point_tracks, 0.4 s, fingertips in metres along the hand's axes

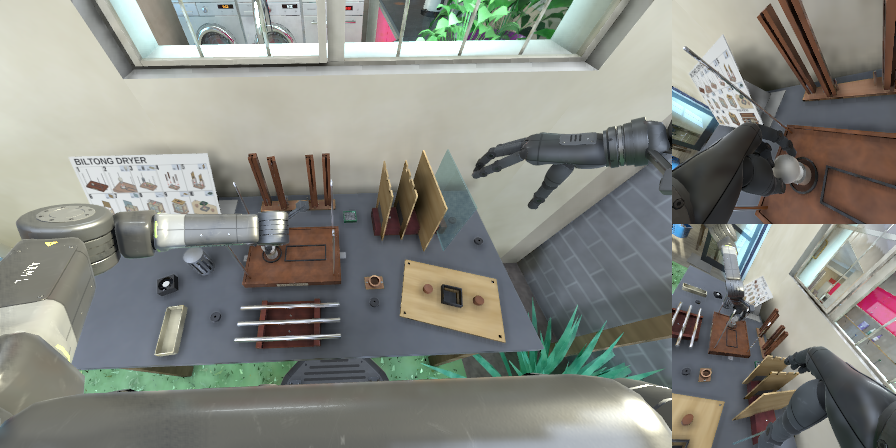R 331 -71 467, -17 48 86, -82 -55 14, 96, tips 15 -12 123, 21 106 124, 4 106 125, -13 107 122, -28 104 102. L -202 59 725, 0 59 81, 73 55 -40, 10, tips -5 -30 124, 32 -65 125, 6 -45 70, -10 -42 62, -22 -41 56. Base. Head -2 54. Camera 712, 0 -59 -81
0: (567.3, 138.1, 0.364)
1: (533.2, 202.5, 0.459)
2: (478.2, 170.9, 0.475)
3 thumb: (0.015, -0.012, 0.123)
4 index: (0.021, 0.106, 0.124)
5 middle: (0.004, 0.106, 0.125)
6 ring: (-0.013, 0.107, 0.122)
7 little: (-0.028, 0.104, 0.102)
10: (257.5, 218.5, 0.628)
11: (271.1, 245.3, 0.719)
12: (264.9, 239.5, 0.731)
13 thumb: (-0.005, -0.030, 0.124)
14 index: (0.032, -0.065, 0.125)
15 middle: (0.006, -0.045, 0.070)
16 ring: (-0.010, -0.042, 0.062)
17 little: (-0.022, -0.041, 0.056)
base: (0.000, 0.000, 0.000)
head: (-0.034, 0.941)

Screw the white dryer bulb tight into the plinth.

0: (567.0, 138.0, 0.364)
1: (533.0, 202.5, 0.459)
2: (477.9, 170.8, 0.475)
10: (257.0, 218.7, 0.628)
11: (271.6, 246.4, 0.717)
12: (263.4, 238.7, 0.733)
13 thumb: (-0.002, -0.022, 0.124)
14 index: (0.029, -0.073, 0.125)
17 little: (-0.021, -0.041, 0.056)
head: (-0.035, 0.941)
